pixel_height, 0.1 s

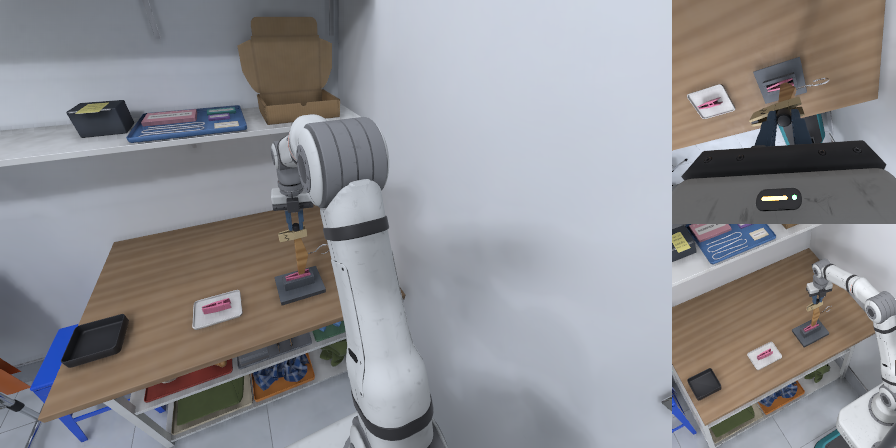R -121 489 628, 0 100 0, 99 0 16, 21. Base. Camera 768, 0 61 79, 100 0 0

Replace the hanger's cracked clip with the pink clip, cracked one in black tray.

R295224278500502500515
